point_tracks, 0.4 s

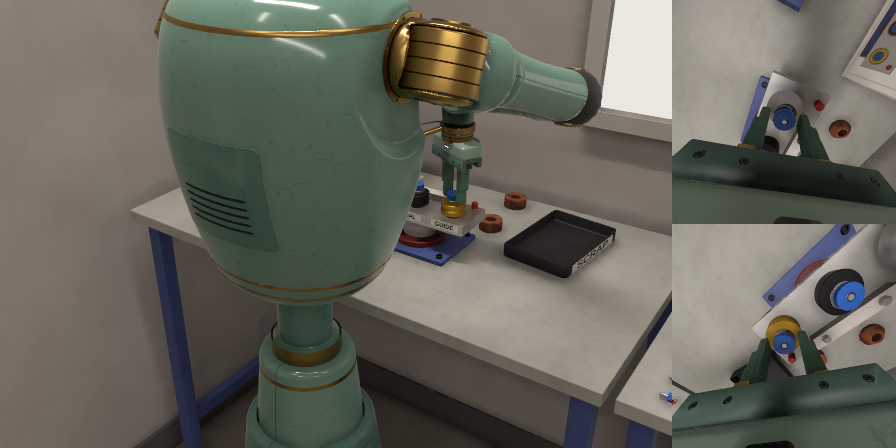R 244 -64 1531, 3 89 46, -43 -40 81, 38. L 103 -111 1628, 3 89 46, 47 -42 78, 38. Base. Camera 798, -3 -89 -46
0: (456.1, 136.8, 1.476)
1: (461.4, 197.0, 1.508)
2: (445.8, 186.7, 1.555)
10: (382.0, 120.2, 1.573)
11: (387.5, 167.7, 1.651)
12: (376.4, 177.3, 1.606)
base: (0.000, 0.000, 0.000)

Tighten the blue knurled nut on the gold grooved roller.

0: (456.4, 131.3, 1.469)
1: (467.4, 195.6, 1.484)
2: (441.0, 178.2, 1.564)
10: (381.7, 114.4, 1.567)
11: (391.0, 159.2, 1.660)
12: (372.1, 175.3, 1.584)
